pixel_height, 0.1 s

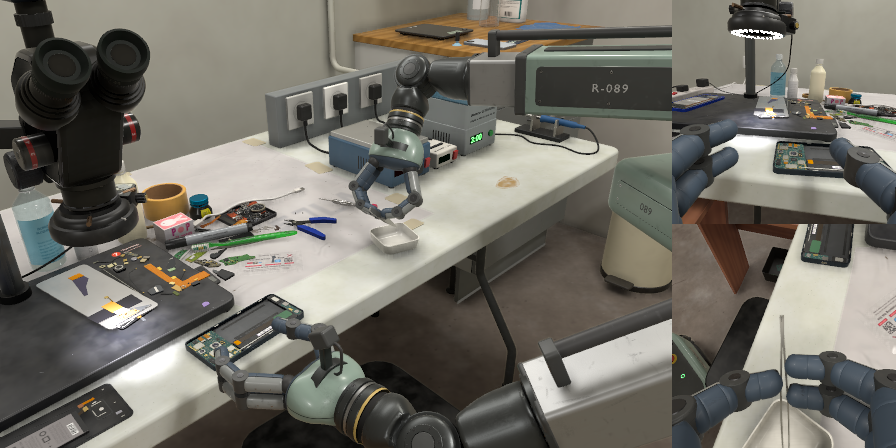R 55 429 838, -30 79 -54, -88 -1 48, 1, tips 0 -10 129, 12 9 130, -12 9 130. L -109 434 536, -75 0 66, 66 0 75, 69, tips 0 44 144, 12 -43 145, -12 -43 145. Camera 509, -2 46 89, 100 3 0

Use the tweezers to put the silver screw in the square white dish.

R379223069500500500499t500503498i500497499m500498499 L254343075500500500501t500500500i500500500m500500500
